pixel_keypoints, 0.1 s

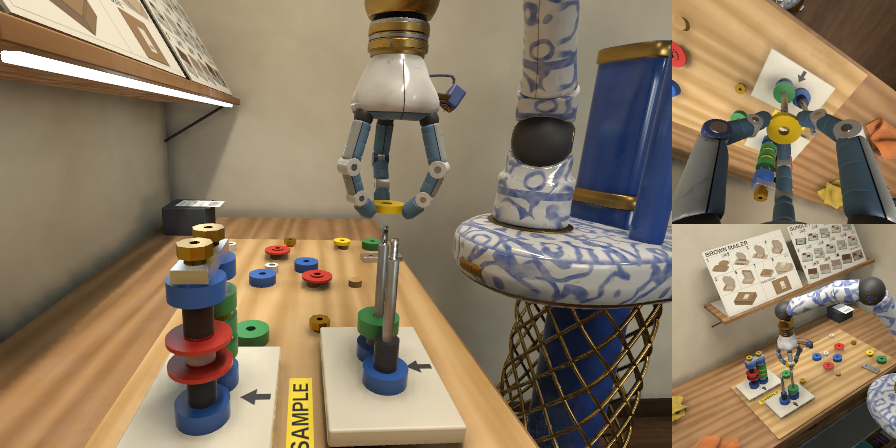R 55 -23 434, -4 97 25, 7 25 -97, 33, tips 0 -25 146, 22 12 146, -21 12 146. Base. Camera 300, 4 -97 -25

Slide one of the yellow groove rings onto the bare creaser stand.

R556309505546474489552486523t500511496i487493494m513493495 B500500500
